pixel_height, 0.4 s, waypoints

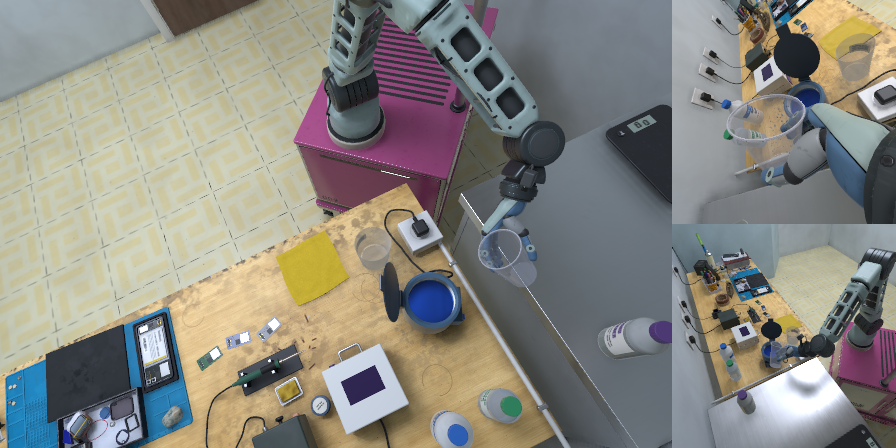R 231 732 228, 31 34 -89, -83 55 -8, 55, tips 13 6 105, 18 75 105, 3 73 105, -11 68 102, -23 70 92. Camera 959, -12 91 40, 99 14 0

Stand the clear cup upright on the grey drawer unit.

R546242228507481546485t501518498i499490500m500493499r500499500
